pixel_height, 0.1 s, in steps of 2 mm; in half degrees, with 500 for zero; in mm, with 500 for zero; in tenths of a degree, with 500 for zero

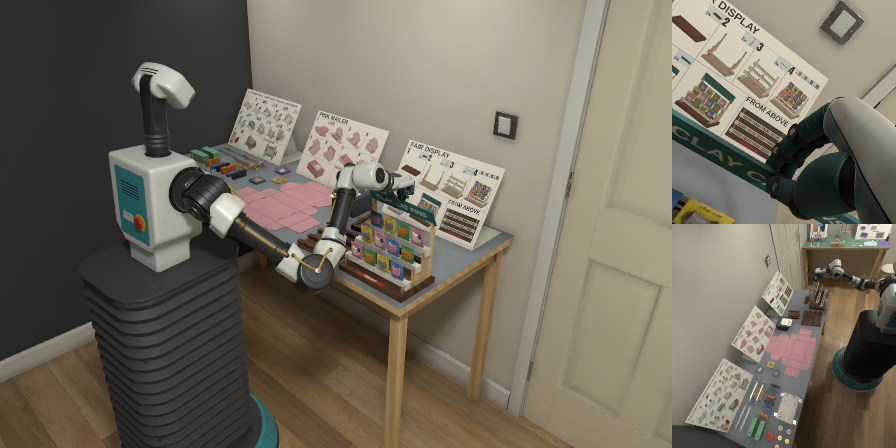R 196 743 1564, 24 92 32, 65 -39 65, 0, tips 15 39 124, 24 53 125, 7 53 125, -10 43 56, -22 42 51. Base. Camera 1798, 0 47 88, 100 0 0

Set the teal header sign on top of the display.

R401197528485499515500t502517493i498493497m498490495r500499501l500500500 B500500500
